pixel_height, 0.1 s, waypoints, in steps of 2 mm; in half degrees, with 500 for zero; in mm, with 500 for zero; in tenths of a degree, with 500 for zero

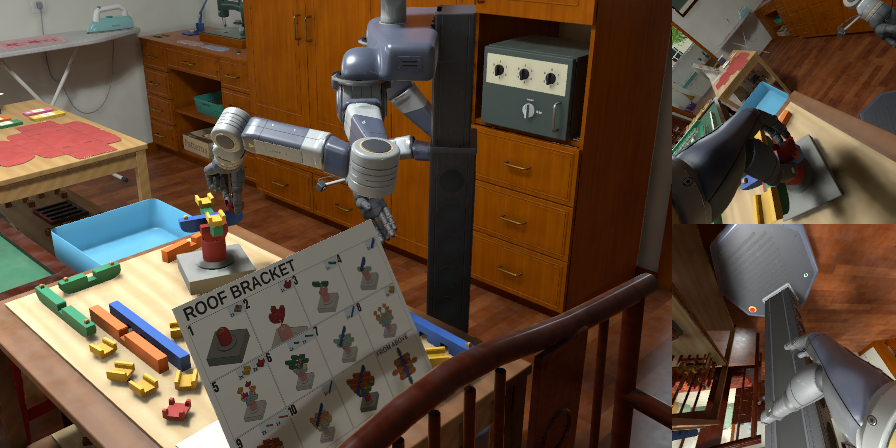R 88 844 1937, 27 13 -96, 35 91 22, 96, tips 15 -12 123, 21 106 124, 4 106 125, -13 107 122, -28 104 102. L -243 632 1579, 0 100 2, 35 2 -94, 37, tips 15 -20 125, 24 -73 125, 6 -72 126, -10 -43 56, -22 -42 51. Base. Camera 1606, -1 40 92, 100 3 0

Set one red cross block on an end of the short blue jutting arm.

R375222381500500500500t500500500 L233203487500500500509t500504500i500496500m500496500r500500504l500501503 B500500500
